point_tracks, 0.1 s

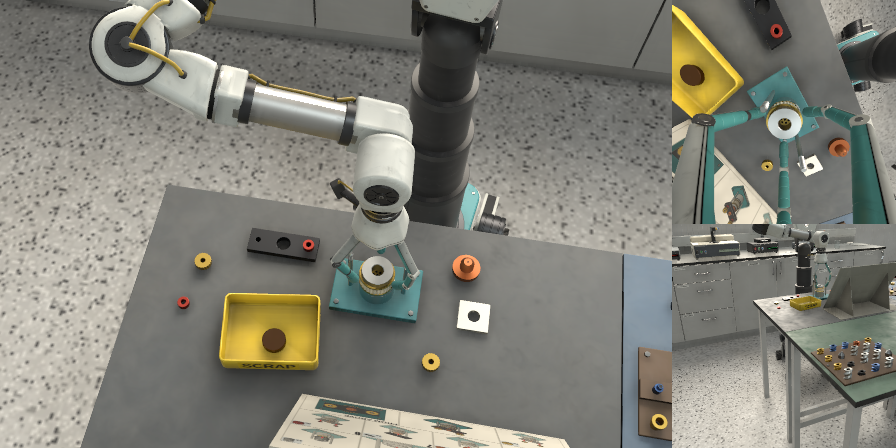R 68 75 1328, 1 49 87, 94 -30 15, 64, tips 0 -38 199, 33 20 199, -33 19 199. Base. Camera 2065, -1 -49 -87
0: (378.6, 233.9, 1.223)
1: (352.1, 276.9, 1.321)
2: (400.0, 261.1, 1.334)
3: (0.000, -0.038, 0.199)
4: (0.033, 0.020, 0.199)
5: (-0.033, 0.019, 0.199)
base: (0.000, 0.000, 0.000)

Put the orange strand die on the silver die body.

0: (379.2, 224.1, 1.196)
1: (352.1, 268.8, 1.294)
2: (401.1, 252.8, 1.307)
3: (0.000, -0.039, 0.199)
4: (0.033, 0.019, 0.199)
5: (-0.034, 0.019, 0.199)
